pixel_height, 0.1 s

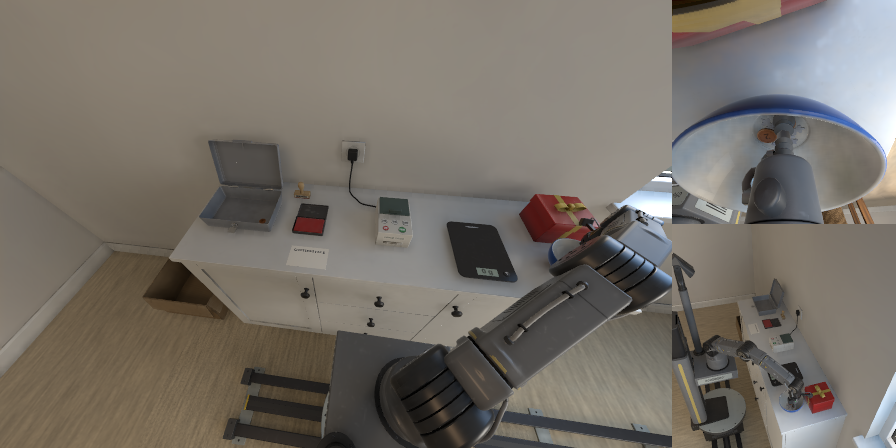R 720 619 352, 0 100 0, 99 0 -14, 0. Base. Head 8 50. Camera 628, 0 77 64, 100 0 0

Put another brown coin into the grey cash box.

R566263014500500500500 B500500500 E499500
